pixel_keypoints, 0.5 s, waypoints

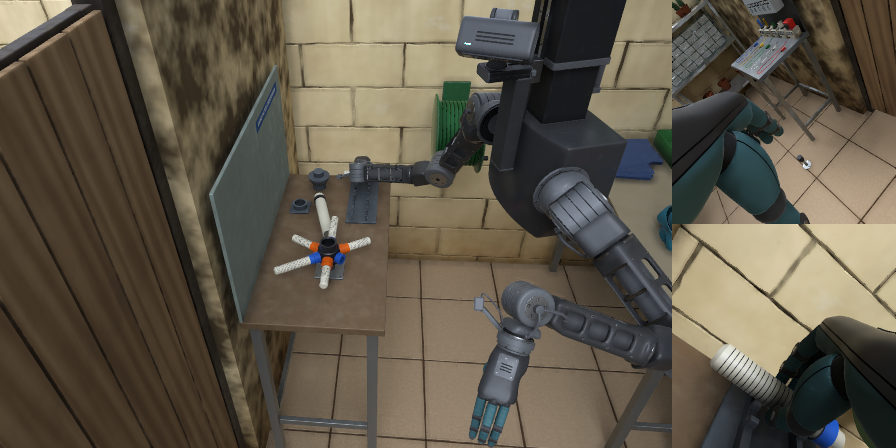R 109 -213 2206, 15 42 90, 7 -91 41, 21, tips 15 29 125, 21 66 126, 4 66 126, -13 65 122. L 280 348 973, -1 79 61, 45 -55 71, 96, tips 15 12 123, 21 -106 124, 4 -106 125, -13 -107 122. Base. Camera 2054, -4 -78 -62

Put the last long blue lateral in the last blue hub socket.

R523394466525424468525415466t501519494i500489496m501495498r500496499 L659715500 B500500500
